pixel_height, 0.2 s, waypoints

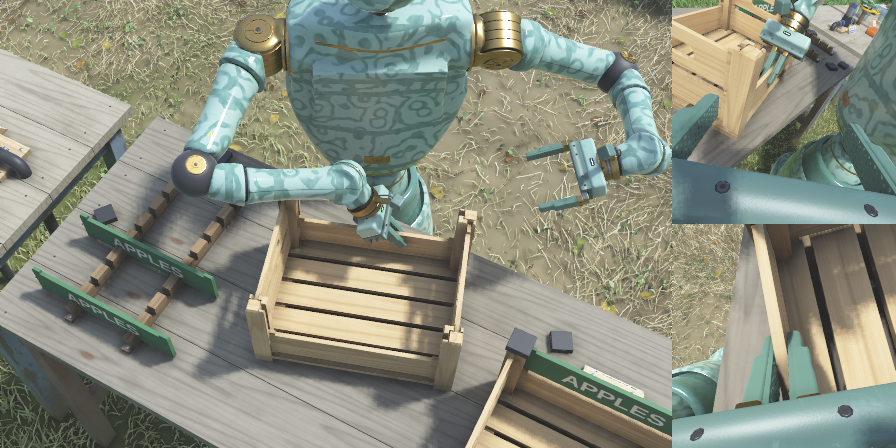R 113 1471 980, 57 81 -11, -19 0 -98, 9. L 382 1323 1017, -95 31 -6, -9 -11 99, 110. Base. Camera 1553, -1 82 57, 100 2 0

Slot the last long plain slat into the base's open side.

R400238083501500500491 L538180230500500500500 B500500500
